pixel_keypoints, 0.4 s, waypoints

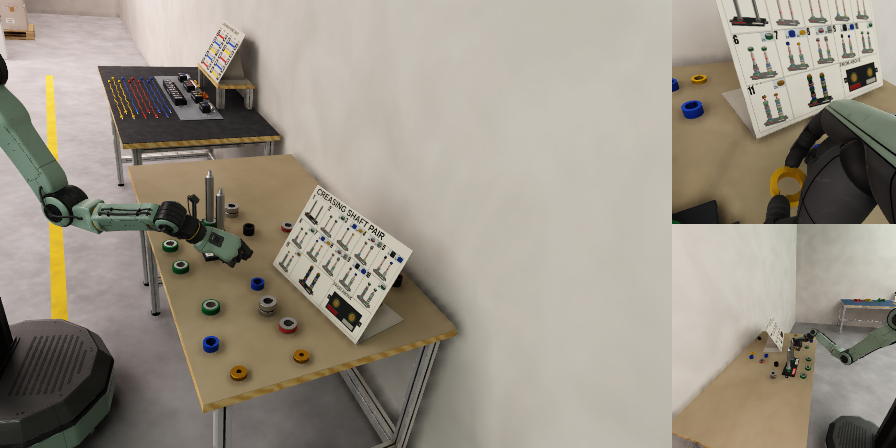R -320 100 1500, 1 47 88, 97 22 -12, 19, tips 23 30 129, 23 83 130, 8 53 77, -13 51 68. Base. Camera 947, 13 -85 -51

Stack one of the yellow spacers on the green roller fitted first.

R398469485391496481399497489t500506498i501492497m500501499r500501500 B500500500
